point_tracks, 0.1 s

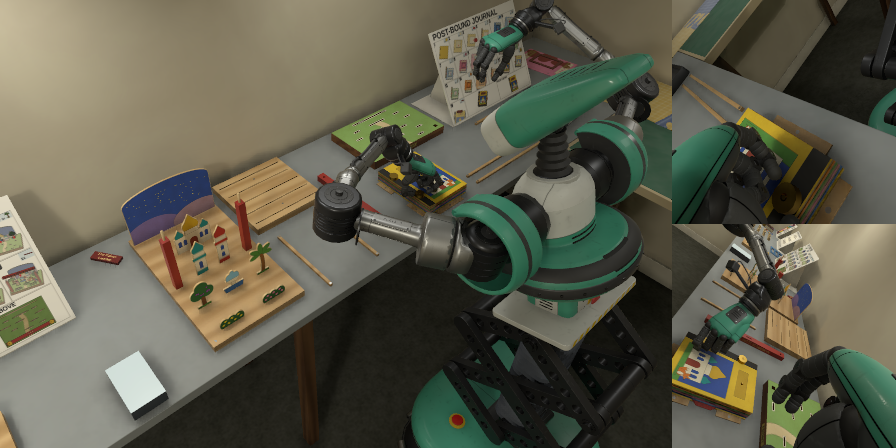R 416 -402 1499, -21 79 57, -86 12 -49, 36, tips 15 22 125, 23 73 125, 6 72 125, -10 40 66, -21 39 59. L 227 -78 1487, 0 73 68, -97 17 -18, 20, tips 17 -23 106, 17 -71 108, 7 -44 74, -10 -40 66, -21 -39 59. Base. Camera 992, 0 -73 -68
0: (504.7, 32.0, 1.430)
1: (494.8, 75.6, 1.512)
2: (479.9, 75.4, 1.485)
3: (0.015, 0.022, 0.125)
4: (0.023, 0.073, 0.125)
5: (0.006, 0.072, 0.125)
6: (-0.010, 0.040, 0.066)
7: (-0.021, 0.039, 0.059)
10: (423.8, 158.3, 1.405)
11: (411.9, 195.4, 1.483)
12: (425.6, 193.1, 1.490)
13: (0.017, -0.023, 0.106)
14: (0.017, -0.071, 0.108)
15: (0.007, -0.044, 0.074)
16: (-0.010, -0.040, 0.066)
17: (-0.021, -0.039, 0.059)
base: (0.000, 0.000, 0.000)

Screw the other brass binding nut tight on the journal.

0: (504.7, 31.9, 1.429)
1: (494.9, 75.5, 1.512)
2: (479.9, 75.3, 1.485)
3: (0.015, 0.021, 0.125)
4: (0.024, 0.073, 0.125)
5: (0.006, 0.073, 0.126)
6: (-0.010, 0.041, 0.066)
10: (423.1, 158.5, 1.403)
11: (413.3, 197.4, 1.477)
12: (423.5, 191.1, 1.495)
16: (-0.010, -0.040, 0.065)
17: (-0.021, -0.040, 0.059)
